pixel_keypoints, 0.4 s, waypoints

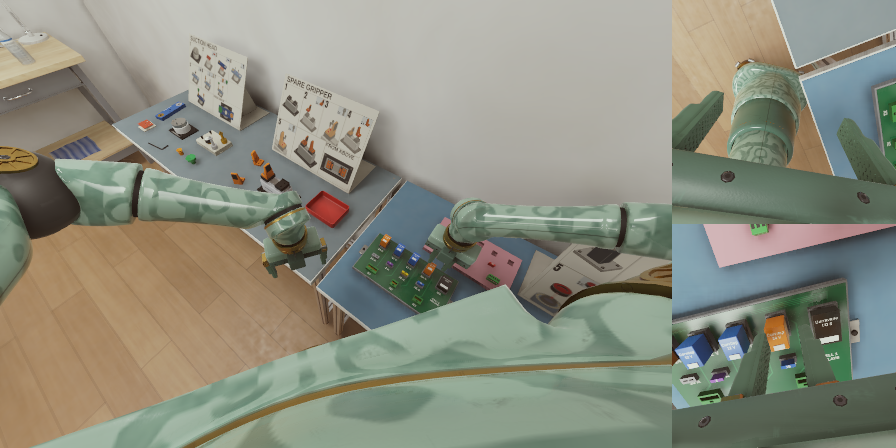R 284 107 667, 0 56 83, 78 52 -35, 29. L -90 102 589, 0 56 83, 95 -25 17, 110. Base. Camera 701, 0 -56 -83

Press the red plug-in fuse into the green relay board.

R678518545644543538661558539 L455524500
